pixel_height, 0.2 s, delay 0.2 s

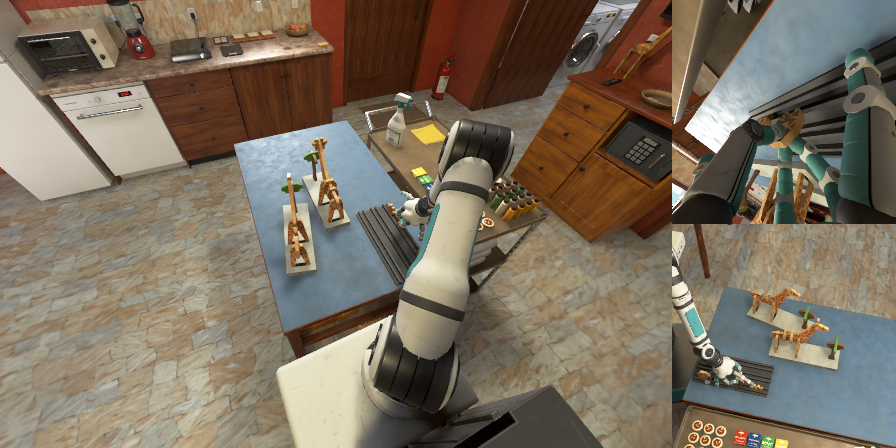R 275 844 716, -18 86 47, -93 0 -36, 8, tips 0 -10 146, 99 -33 140, 6 11 145, -6 11 146, -98 -32 141. Base. Camera 930, 0 78 63, 100 0 0

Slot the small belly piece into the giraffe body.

R404216088500500500510t500531474i493503504m487476481r513475480l505501502 B500500500
